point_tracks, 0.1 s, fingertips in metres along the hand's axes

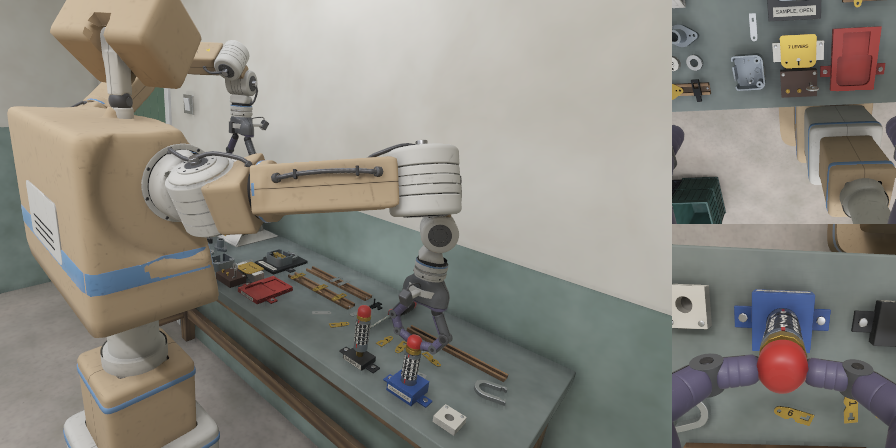R 152 237 789, -14 96 26, -72 -28 64, 22, tips 0 -20 129, 0 18 129. L -272 -157 1165, -8 95 32, 72 27 -64, 126, tips 0 75 146, 0 -74 147. Base. Camera 569, 7 -95 -32
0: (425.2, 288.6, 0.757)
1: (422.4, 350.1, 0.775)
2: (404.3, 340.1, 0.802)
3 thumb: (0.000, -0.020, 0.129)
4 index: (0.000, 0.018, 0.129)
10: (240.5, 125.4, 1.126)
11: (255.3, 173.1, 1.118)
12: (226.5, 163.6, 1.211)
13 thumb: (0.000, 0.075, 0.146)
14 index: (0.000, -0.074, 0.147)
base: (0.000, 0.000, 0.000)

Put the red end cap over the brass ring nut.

0: (424.6, 290.5, 0.758)
1: (418.6, 350.0, 0.781)
2: (407.0, 343.5, 0.798)
3 thumb: (0.000, -0.006, 0.122)
4 index: (0.000, -0.004, 0.117)
10: (240.5, 125.5, 1.127)
11: (255.3, 173.1, 1.118)
12: (226.5, 163.6, 1.212)
